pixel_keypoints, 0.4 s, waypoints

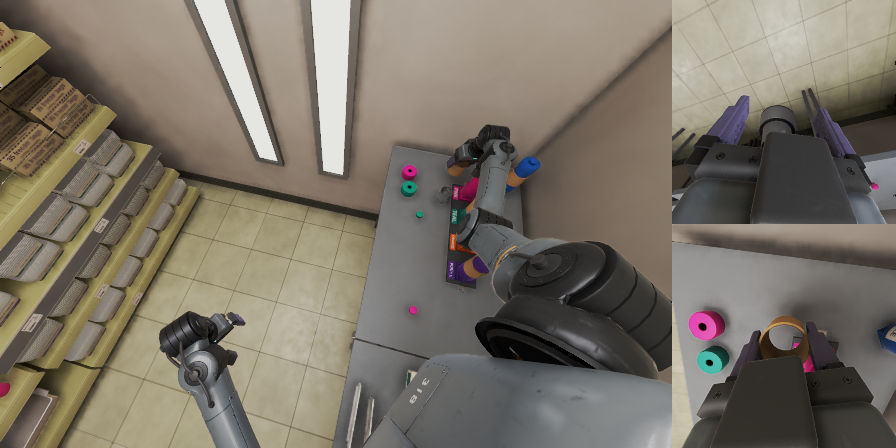R 475 -234 963, -1 13 99, 100 -5 2, 61. L -312 314 701, 0 42 91, 70 -65 30, 94. Base. Head -46 65. Camera 1698, 0 -42 -91

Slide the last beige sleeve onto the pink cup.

R670362348635389368655388368 L369663500 B500500500 E501500
